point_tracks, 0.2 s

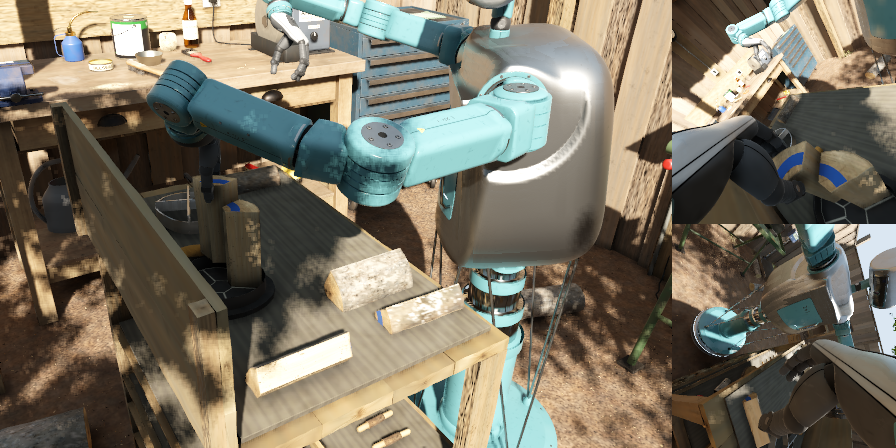R -125 -379 1486, -29 94 16, 78 33 -53, 61, tips 15 9 125, 21 84 125, 4 85 126. L -211 -64 998, -3 86 51, 8 51 -85, 37, tips 15 -19 125, 21 -70 125, 4 -72 125. Base. Camera 620, 2 -88 -48
0: (298.4, 23.3, 1.467)
1: (273.1, 68.0, 1.508)
2: (296.8, 74.4, 1.465)
3: (0.015, 0.009, 0.125)
4: (0.021, 0.084, 0.125)
5: (0.004, 0.085, 0.126)
10: (203.0, 117.1, 0.937)
11: (207.5, 193.0, 0.974)
12: (210.9, 177.3, 1.023)
13: (0.015, -0.019, 0.125)
14: (0.021, -0.070, 0.125)
15: (0.004, -0.072, 0.125)
base: (0.000, 0.000, 0.000)

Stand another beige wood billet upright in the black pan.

0: (298.4, 23.3, 1.467)
1: (273.1, 68.0, 1.508)
2: (296.9, 74.4, 1.465)
3: (0.015, 0.008, 0.125)
4: (0.021, 0.084, 0.126)
10: (204.9, 118.5, 0.937)
11: (209.9, 192.2, 0.981)
12: (212.1, 180.6, 1.017)
13: (0.016, -0.042, 0.119)
14: (0.020, -0.056, 0.122)
15: (0.005, -0.063, 0.122)
